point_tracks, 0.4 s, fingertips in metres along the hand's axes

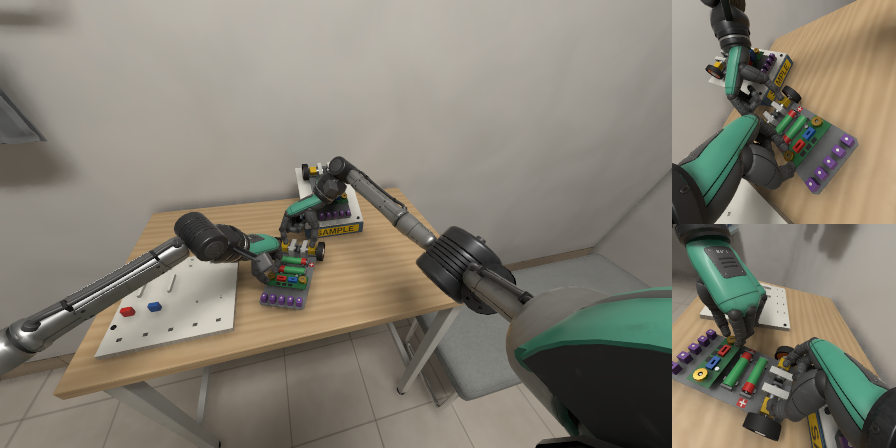R -100 47 643, -8 94 33, -99 -10 7, 37, tips 16 11 124, 15 82 125, 6 43 75, -10 40 66, -21 39 59. L -153 117 558, -3 78 63, -44 55 -71, 8, tips 15 -31 124, 15 -64 126, 6 -44 69, -10 -40 61, -21 -40 55. Base. Head -24 34. Camera 1346, 4 -78 -63
0: (298.9, 196.9, 0.603)
1: (308.1, 241.6, 0.641)
2: (287.5, 239.3, 0.645)
3 thumb: (0.016, 0.011, 0.124)
4 index: (0.015, 0.082, 0.125)
5 middle: (0.006, 0.043, 0.075)
6 ring: (-0.010, 0.040, 0.066)
7 little: (-0.021, 0.039, 0.059)
10: (261.1, 234.6, 0.482)
11: (265.5, 277.3, 0.548)
12: (273.1, 268.8, 0.568)
13 thumb: (0.015, -0.031, 0.124)
14 index: (0.015, -0.064, 0.126)
15 middle: (0.006, -0.044, 0.069)
16 ring: (-0.010, -0.040, 0.061)
17 little: (-0.021, -0.040, 0.055)
base: (0.000, 0.000, 0.000)
head: (-0.419, 0.602)

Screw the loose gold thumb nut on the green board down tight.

0: (300.0, 199.9, 0.609)
1: (308.7, 244.1, 0.647)
2: (288.4, 241.7, 0.651)
3 thumb: (0.012, 0.012, 0.125)
4 index: (0.015, 0.083, 0.125)
6 ring: (-0.010, 0.041, 0.066)
10: (261.9, 234.6, 0.483)
11: (270.2, 277.1, 0.549)
12: (269.6, 268.8, 0.568)
13 thumb: (0.015, -0.033, 0.125)
14 index: (0.016, -0.060, 0.125)
15 middle: (0.006, -0.044, 0.075)
16 ring: (-0.010, -0.040, 0.066)
17 little: (-0.021, -0.039, 0.060)
head: (-0.417, 0.601)
